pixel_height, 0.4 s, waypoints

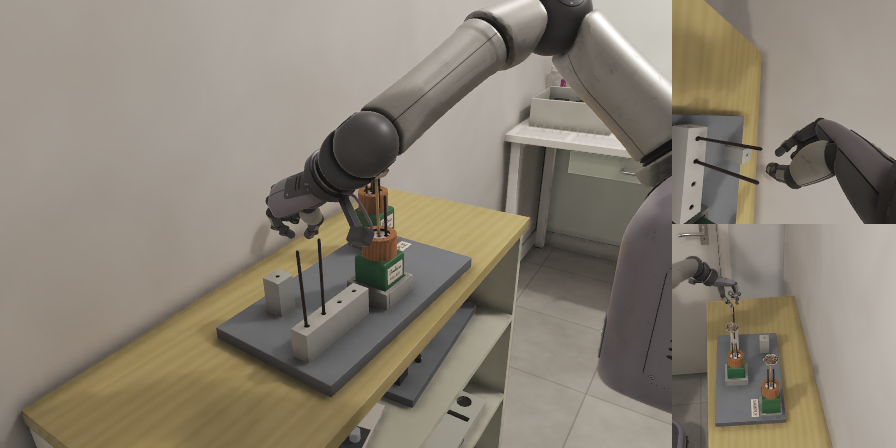R -66 330 670, 5 83 56, -99 -3 13, 4, tips 12 27 104, 13 51 105, 5 37 62, -8 34 56. Base. Camera 548, -2 43 90, 100 5 0

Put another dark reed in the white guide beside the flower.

R297271171536494494501i500501501m500500499r500500499 B500500500
